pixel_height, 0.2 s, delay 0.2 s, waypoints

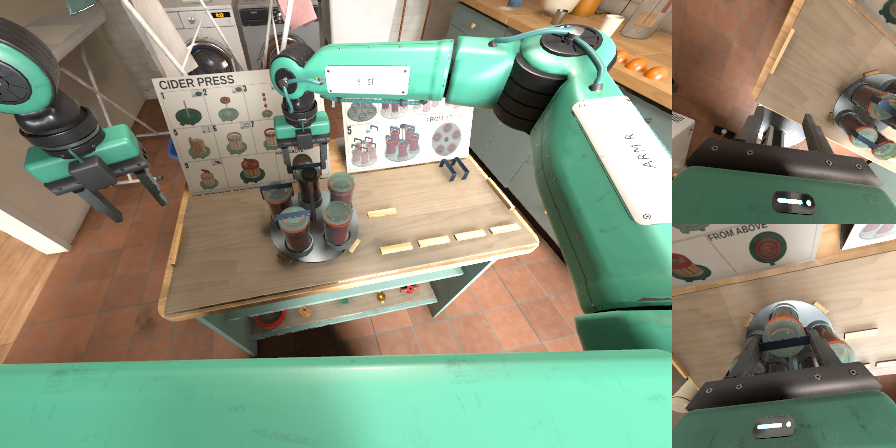R -71 396 476, 0 100 0, 98 0 20, 71. L -327 311 271, 0 100 0, 85 0 52, 57. Camera 540, 0 80 60, 100 0 0

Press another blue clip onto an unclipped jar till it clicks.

R306169132500500500474 L137205229500501500500
